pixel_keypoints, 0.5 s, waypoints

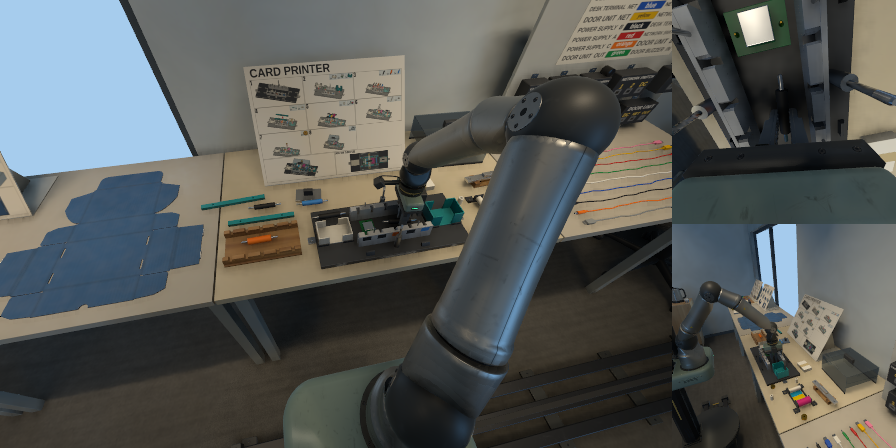R 196 -14 846, -1 64 77, -8 -77 64, 15. Base. Head -11 50. Camera 672, 0 -64 -77

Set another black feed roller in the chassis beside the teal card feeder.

R575435470567486478565478468 B500500500
